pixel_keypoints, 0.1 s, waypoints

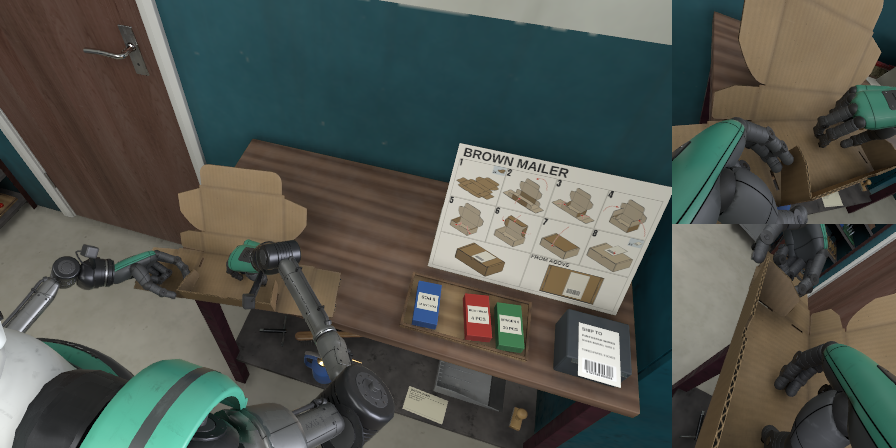R -196 125 1091, 6 47 88, -91 -35 25, 38, tips 16 22 124, 24 74 125, 6 76 125, -10 40 66, -22 39 60. L -353 134 1052, 80 57 18, -32 66 -68, 42, tips 15 -18 124, 23 -75 125, 6 -75 125, -10 -40 66, -22 -39 60. Base. Camera 1737, -1 -61 -79

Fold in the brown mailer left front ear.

R405553515430593510405576514t500495501i501518501m500500500r500500500l501500500 L303551491342612491359577495t500500500i500500500m500499500r500500500l501500500 B500500500
